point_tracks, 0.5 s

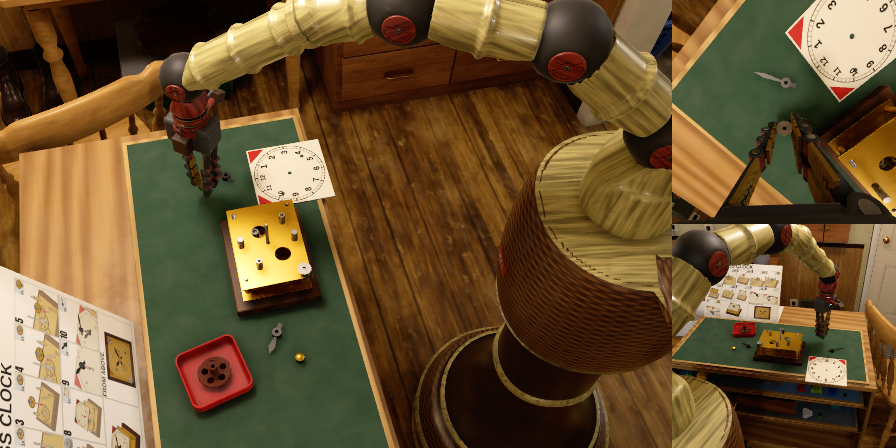R -265 -88 1437, -4 57 82, 90 37 -22, 23. Base. Camera 1220, 3 -57 -82
0: (194.2, 138.8, 1.339)
1: (192.4, 175.0, 1.442)
2: (211.0, 182.8, 1.432)
base: (0.000, 0.000, 0.000)

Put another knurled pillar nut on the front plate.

0: (207.0, 143.0, 1.277)
1: (205.8, 187.8, 1.370)
2: (222.3, 181.9, 1.380)
